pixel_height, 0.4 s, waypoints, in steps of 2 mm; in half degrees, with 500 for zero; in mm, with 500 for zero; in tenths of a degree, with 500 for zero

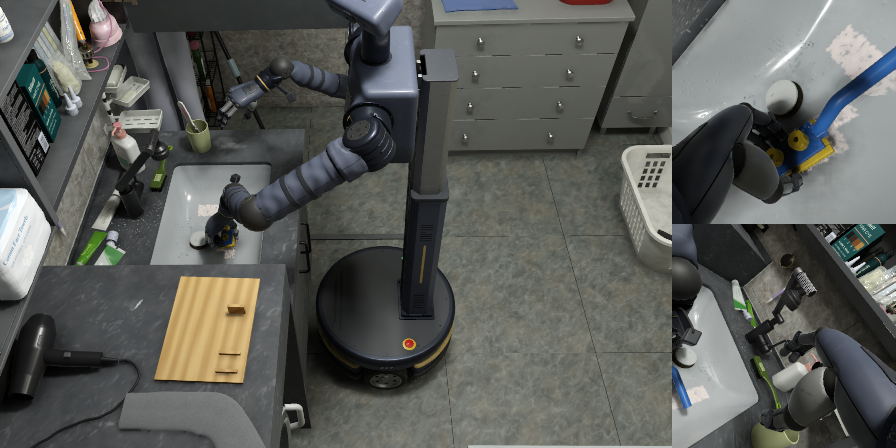R -363 1306 1521, -49 87 -8, -66 -43 -61, 72, tips 15 3 124, 24 90 125, 6 90 125, -10 40 66, -21 39 60. L -408 1601 1294, 22 97 -3, 98 -22 1, 42, tips 15 -18 124, 21 -75 125, 3 -75 125, -13 -75 122, -28 -72 110. Base. Camera 2323, -3 77 64, 100 3 0

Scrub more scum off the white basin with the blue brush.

R233120509500500500499t500500500i500500500m500500500r500500500l500500500 L226240359499499501485t500465489i499520496m501510497r501507499l500500500
